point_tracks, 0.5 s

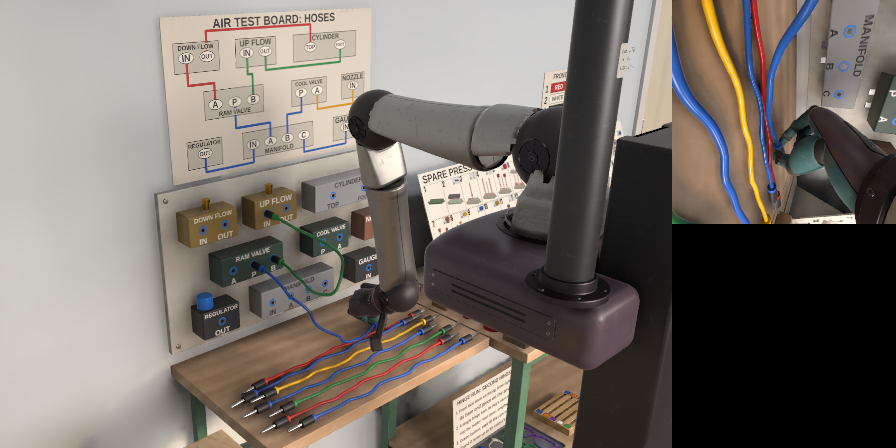R 87 217 1533, 34 45 83, -88 -17 45, 3, tips 15 33 124, 16 59 125, 7 44 67, -10 40 60, -21 40 54. Base. Camera 1604, 0 -94 -35
0: (357.4, 301.4, 1.434)
1: (378.7, 321.5, 1.528)
2: (369.5, 319.1, 1.538)
3: (0.015, 0.033, 0.124)
4: (0.016, 0.059, 0.125)
5: (0.007, 0.044, 0.067)
6: (-0.010, 0.040, 0.060)
7: (-0.021, 0.040, 0.054)
base: (0.000, 0.000, 0.000)

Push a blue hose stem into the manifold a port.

0: (358.1, 294.9, 1.427)
1: (378.9, 315.3, 1.522)
2: (370.8, 313.3, 1.531)
3: (0.016, 0.042, 0.122)
4: (0.017, 0.050, 0.123)
5: (0.007, 0.045, 0.063)
6: (-0.011, 0.042, 0.056)
7: (-0.021, 0.042, 0.051)
